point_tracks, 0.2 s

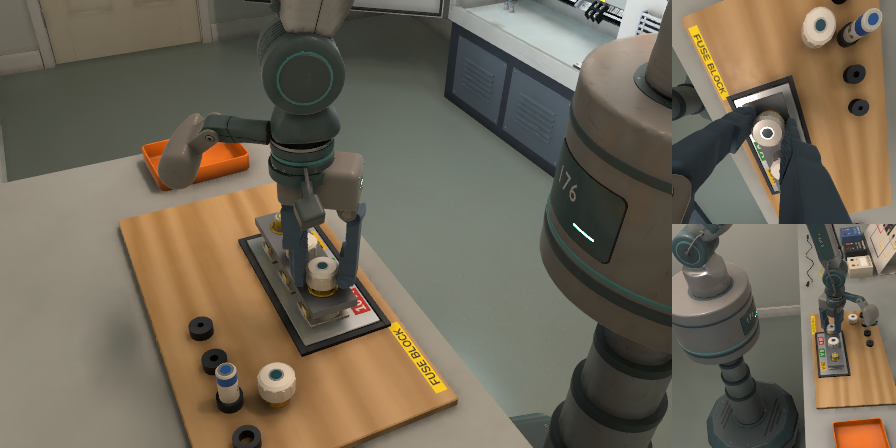R -34 53 738, 0 81 59, -99 -10 13, 36. Camera 566, 0 -80 -60
0: (302.5, 180.3, 0.667)
1: (329.7, 272.3, 0.734)
2: (281.2, 266.8, 0.741)

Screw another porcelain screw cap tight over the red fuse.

0: (304.0, 177.8, 0.673)
1: (323.4, 273.0, 0.735)
2: (290.1, 259.1, 0.754)
